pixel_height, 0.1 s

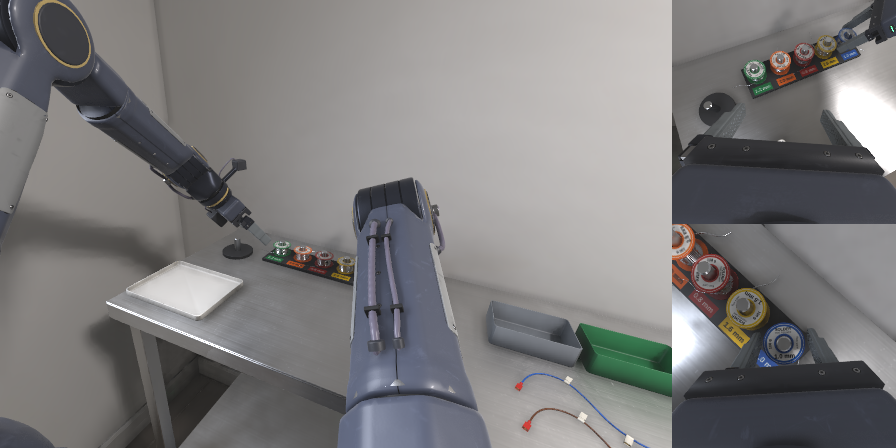R 127 436 750, -22 87 45, 90 -1 44, 65. L -182 322 704, 48 77 42, 65 0 -76, 110. Camera 468, 3 38 92, 100 -8 0

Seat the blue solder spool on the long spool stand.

R369264045500500500540 L252229145
